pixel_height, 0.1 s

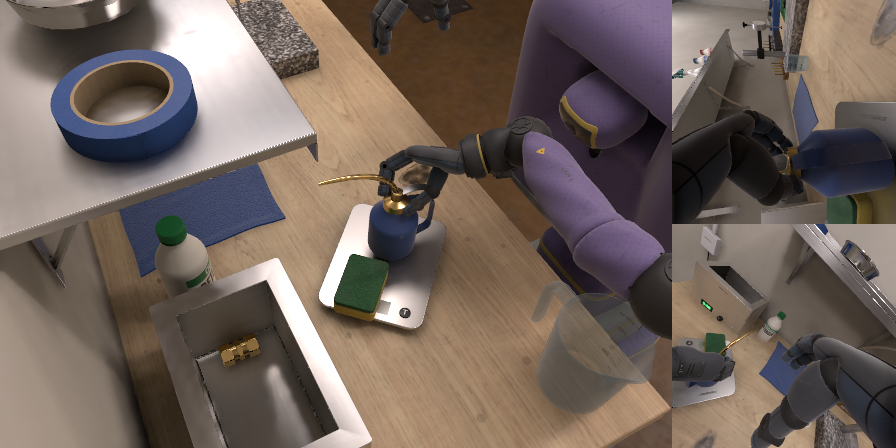R 103 485 727, 0 100 0, -90 0 -43, 83, tips 17 -11 104, 26 92 107, 7 92 107. L 89 687 596, -60 66 -46, 72 19 -67, 31, tips 16 -15 106, 26 -62 107, 7 -62 107. Camera 824, -1 78 62, 100 1 0

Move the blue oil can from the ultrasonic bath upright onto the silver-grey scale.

R412031339500500500500 L397197137500500500485t507465487i500524490m500513496
